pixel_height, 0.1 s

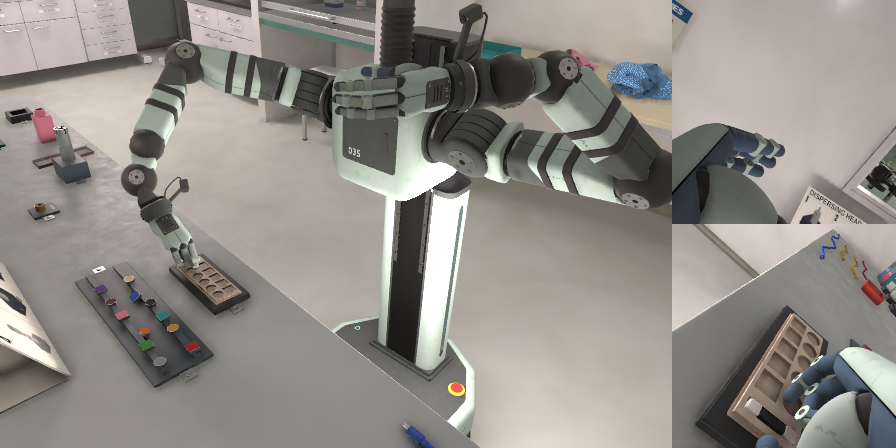R -308 651 920, 15 99 6, 60 -4 -80, 19, tips 13 17 91, 14 61 92, 5 37 62, -9 34 55. L 25 191 668, -93 4 36, 36 2 93, 81, tips 13 10 103, 18 -89 104, 3 -89 105, -11 -90 102. Base. Camera 670, 0 52 86, 100 0 0

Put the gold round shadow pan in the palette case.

R189261022500500500501t500500500i500500500m500500499r500500499 L355080479500500500500
